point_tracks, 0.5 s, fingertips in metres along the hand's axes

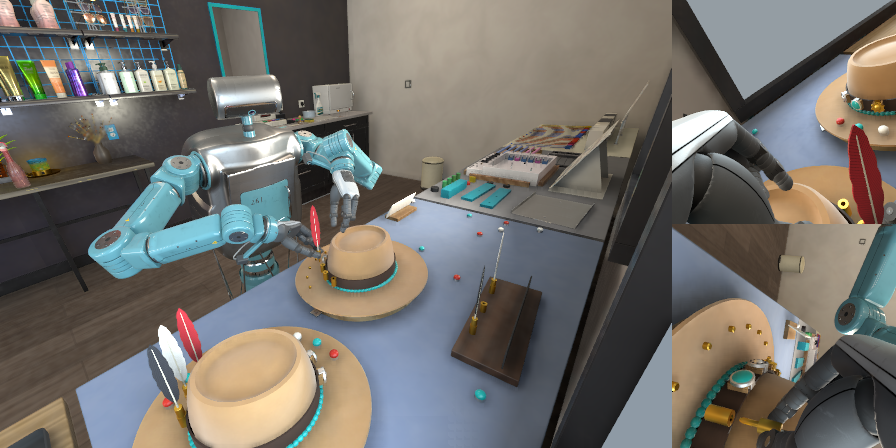R -48 72 791, 80 58 14, 21 -49 85, 1, tips 15 35 124, 16 56 126, 7 45 63. L 6 1 761, -19 96 21, -48 -28 83, 18, tips 15 -23 124, 15 -70 125, 6 -43 74. Base. Camera 1320, -6 -90 -44
0: (278.6, 223.9, 0.775)
1: (315.5, 252.6, 0.783)
2: (317.6, 248.2, 0.800)
3 thumb: (0.015, 0.035, 0.124)
4 index: (0.016, 0.056, 0.126)
5 middle: (0.007, 0.045, 0.063)
10: (347.0, 176.3, 0.736)
11: (333.9, 221.5, 0.777)
12: (341.3, 225.7, 0.745)
13 thumb: (0.015, -0.023, 0.124)
14 index: (0.015, -0.070, 0.125)
15 middle: (0.006, -0.043, 0.074)
base: (0.000, 0.000, 0.000)

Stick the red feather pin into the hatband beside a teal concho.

0: (275.0, 220.8, 0.774)
1: (312.0, 249.5, 0.782)
2: (314.1, 245.2, 0.799)
3 thumb: (0.018, 0.048, 0.120)
4 index: (0.018, 0.042, 0.121)
5 middle: (0.007, 0.045, 0.064)
10: (347.0, 176.4, 0.736)
11: (333.9, 221.5, 0.777)
12: (341.3, 225.7, 0.745)
